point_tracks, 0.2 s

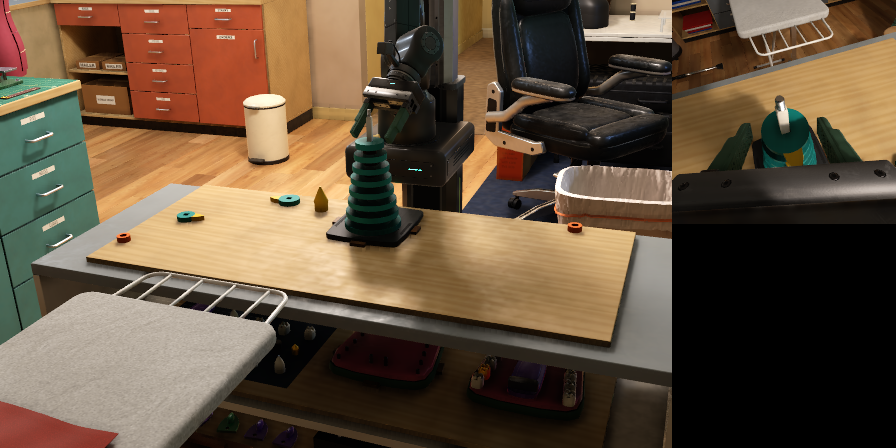R 73 -179 1587, -45 83 -32, -78 -20 59, 73. Base. Camera 662, -5 -92 -38
0: (397.9, 85.1, 1.626)
1: (391.2, 135.5, 1.560)
2: (353.1, 129.2, 1.614)
base: (0.000, 0.000, 0.000)

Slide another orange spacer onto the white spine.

0: (410.5, 72.6, 1.634)
1: (399.1, 120.9, 1.574)
2: (372.2, 116.9, 1.610)
